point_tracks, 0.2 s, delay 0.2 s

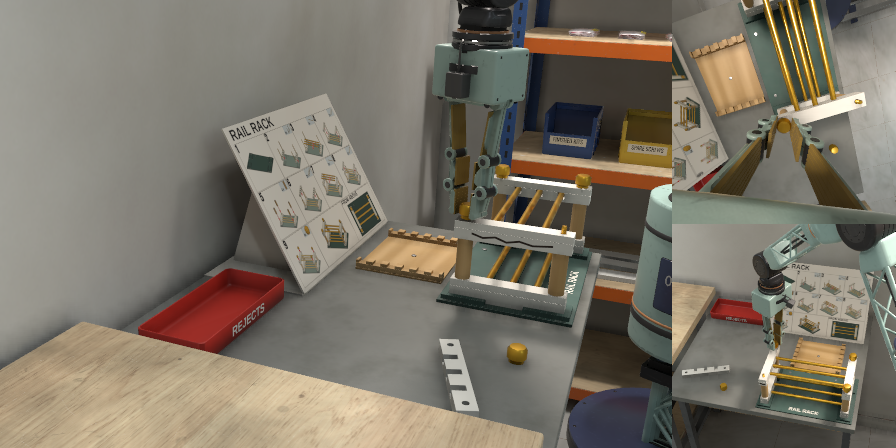R 211 -37 1196, -2 95 32, 67 25 -70, 26. Base. Camera 1316, 3 -95 -32
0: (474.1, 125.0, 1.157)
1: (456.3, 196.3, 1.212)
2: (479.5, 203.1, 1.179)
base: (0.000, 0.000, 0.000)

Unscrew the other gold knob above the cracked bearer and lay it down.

0: (474.1, 125.1, 1.157)
1: (456.6, 198.9, 1.198)
2: (478.8, 200.5, 1.193)
